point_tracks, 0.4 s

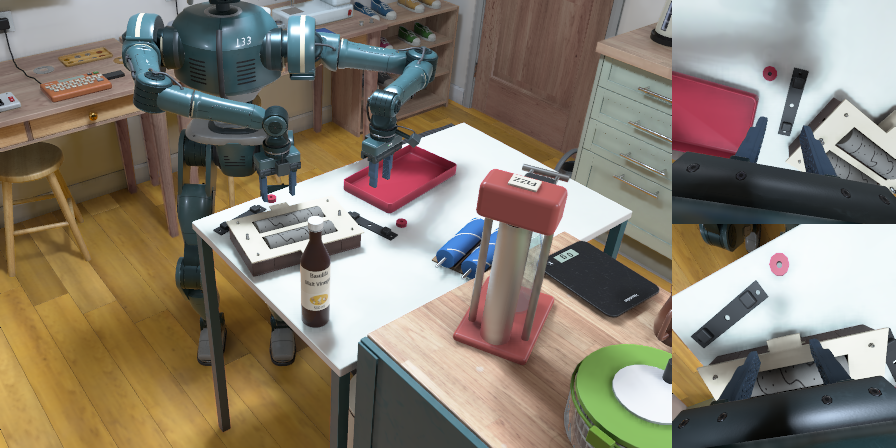R -150 -80 1872, -1 82 57, 90 -24 36, 66. L 113 -117 1841, -2 82 57, -65 42 -63, 44. Base. Camera 1099, 2 -82 -57
0: (276.0, 152.0, 1.804)
1: (262.1, 196.0, 1.857)
2: (292.6, 188.8, 1.888)
10: (381.7, 135.5, 1.773)
11: (371.2, 182.0, 1.821)
12: (386.4, 172.6, 1.861)
base: (0.000, 0.000, 0.000)

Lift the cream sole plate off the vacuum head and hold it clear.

0: (276.1, 165.1, 1.825)
1: (262.5, 208.3, 1.878)
2: (292.6, 200.7, 1.909)
